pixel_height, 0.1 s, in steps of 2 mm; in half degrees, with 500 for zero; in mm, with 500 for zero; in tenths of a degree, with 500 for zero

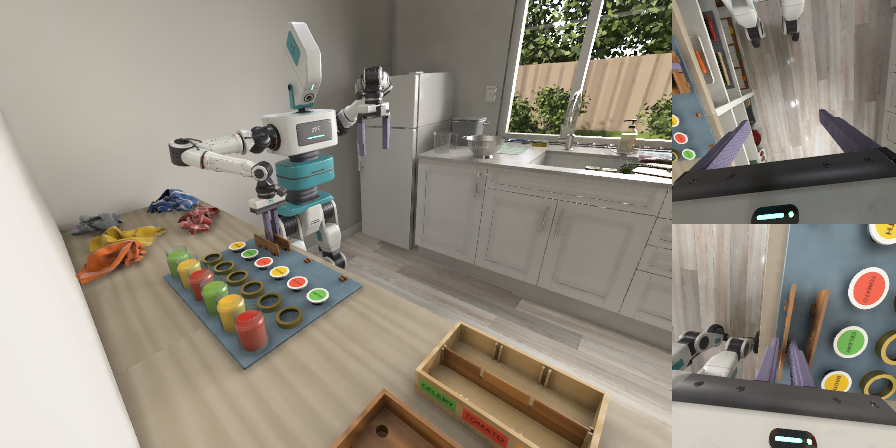R -277 517 1051, 0 100 0, -71 0 -70, 18. L 134 238 1201, 0 100 0, 73 0 69, 128. Base. Camera 1419, -3 42 91, 100 7 0

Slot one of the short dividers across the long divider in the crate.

R273236451500500500482 B500500500
